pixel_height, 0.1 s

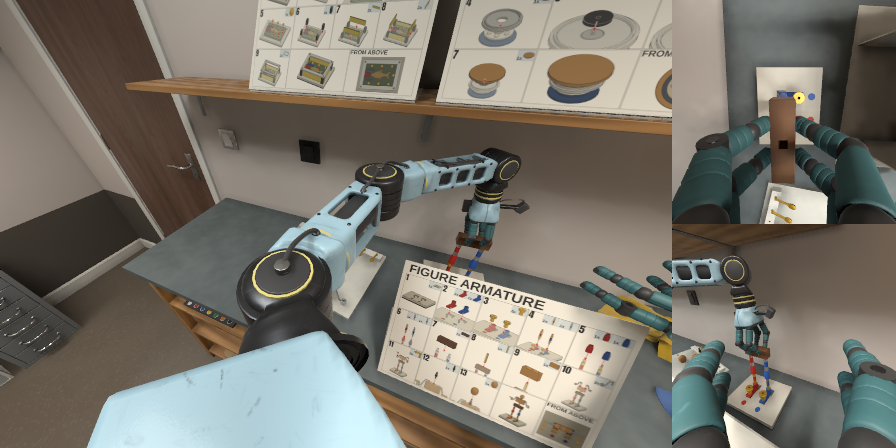R 511 315 245, -10 8 99, 100 0 10, 112, tips 19 -66 131, 19 66 131, -19 66 131, -19 -66 131. L 397 434 478, 13 99 -4, -35 1 -94, 17, tips 18 15 130, 19 -18 131, -19 -17 131, -19 16 130. Base. Head 72 38. Camera 652, 0 62 78, 100 0 0

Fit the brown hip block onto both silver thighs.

R631277337t500500500i500500500m500500500r500500500 L474238218500500500485t500483492i500527486m500526486r500475487 B500500500
